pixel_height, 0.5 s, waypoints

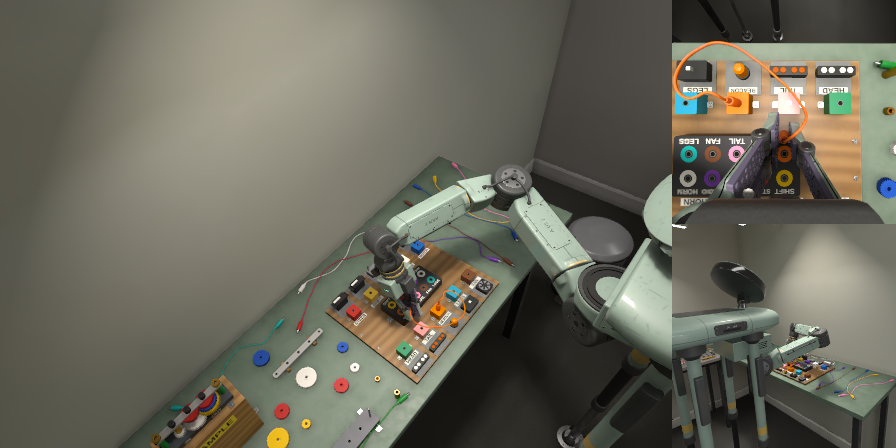R 58 1061 629, 26 93 -25, -69 0 -72, 12. Base. Camera 1129, -10 73 67, 99 14 0

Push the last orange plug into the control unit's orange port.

R402300093501485501494 B500500500
